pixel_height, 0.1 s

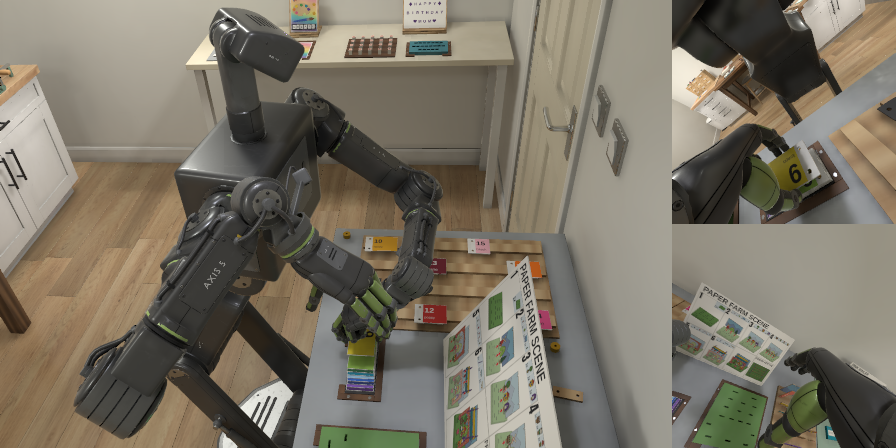R -27 649 601, 0 100 0, 96 0 -30, 96, tips 15 -12 123, 21 106 124, 4 106 125, -13 107 122, -28 104 102. L -17 1000 854, -1 100 0, 99 1 -12, 55, tips 15 -12 125, 24 -81 126, 6 -82 126, -10 -41 60, -22 -41 55. Base. Camera 1069, -5 63 78, 100 7 0

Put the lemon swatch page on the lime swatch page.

R349311420500500500500 L361336066500500500485t500495500i500502500m500502500r500500500l500500500 B500500500
